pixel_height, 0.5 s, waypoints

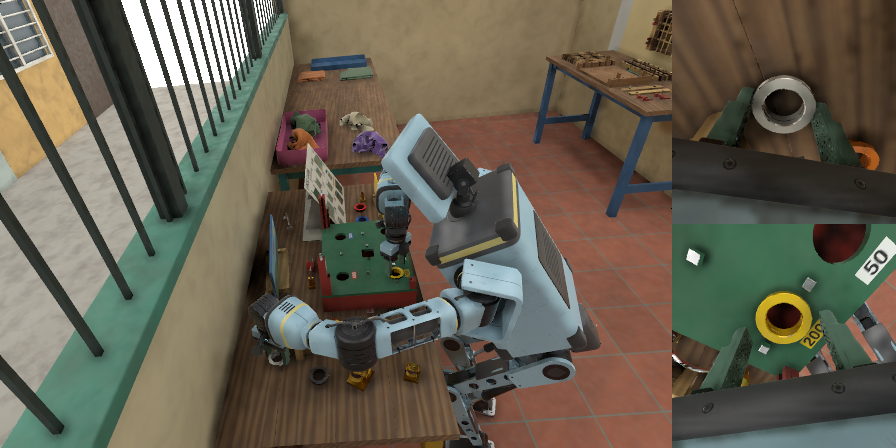R 127 950 1053, 0 100 0, 69 1 73, 66. L -268 1043 780, 0 100 0, -88 0 48, 57. Base. Camera 1065, -5 58 81, 100 8 0

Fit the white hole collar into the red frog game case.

R394265115 L274358049500500500490 B500500500
